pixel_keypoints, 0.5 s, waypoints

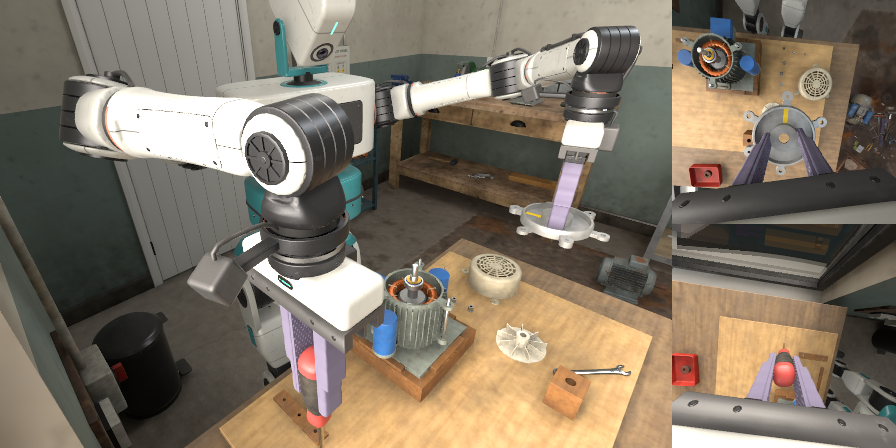R -20 170 387, 2 87 49, -70 -33 63, 28. L 386 -16 648, 3 87 48, 52 -43 74, 47. Base. Camera 597, -2 -87 -49

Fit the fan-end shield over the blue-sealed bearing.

R473608500486750523473733478 L622397468616488466607510475 B500500500
